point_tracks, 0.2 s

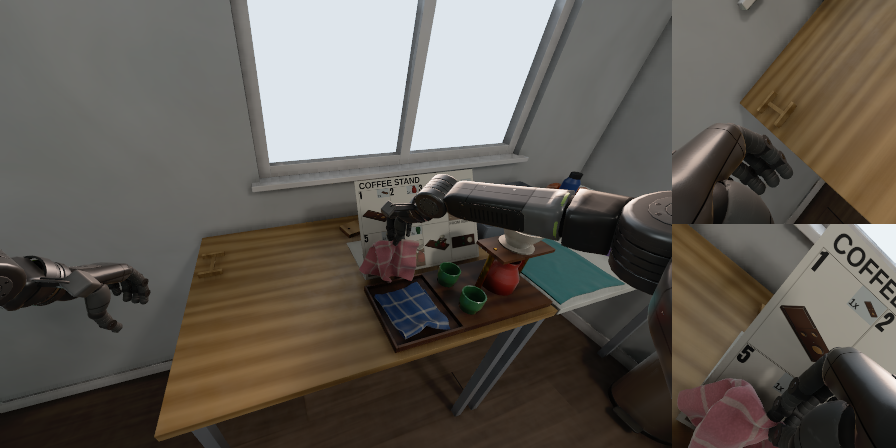R 165 46 707, -1 82 58, -28 -56 78, 0, tips 14 42 124, 22 52 126, 4 52 126, -13 47 122, -28 49 109. L -387 162 467, -1 84 55, -6 55 -83, 45, tips 15 -16 125, 21 -76 125, 4 -77 125, -12 -76 121, -28 -79 109. Base. Camera 1351, 1 -83 -55
0: (400.2, 202.6, 0.638)
1: (394.9, 241.5, 0.699)
2: (391.7, 237.2, 0.715)
3: (0.014, 0.042, 0.124)
4: (0.022, 0.052, 0.126)
5: (0.004, 0.052, 0.126)
6: (-0.013, 0.047, 0.122)
7: (-0.028, 0.049, 0.109)
10: (94.5, 261.4, 0.401)
11: (113.7, 325.2, 0.440)
12: (139.9, 296.0, 0.494)
13: (0.015, -0.016, 0.125)
14: (0.021, -0.076, 0.125)
15: (0.004, -0.077, 0.125)
16: (-0.012, -0.076, 0.121)
17: (-0.028, -0.079, 0.109)
base: (0.000, 0.000, 0.000)

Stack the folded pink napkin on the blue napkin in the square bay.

0: (405.8, 219.1, 0.625)
1: (399.0, 256.3, 0.690)
2: (395.6, 251.4, 0.705)
3: (0.019, 0.069, 0.110)
4: (0.019, 0.036, 0.118)
5: (0.005, 0.042, 0.120)
10: (94.2, 261.6, 0.400)
11: (113.5, 325.3, 0.439)
12: (139.8, 296.2, 0.493)
17: (-0.028, -0.078, 0.109)
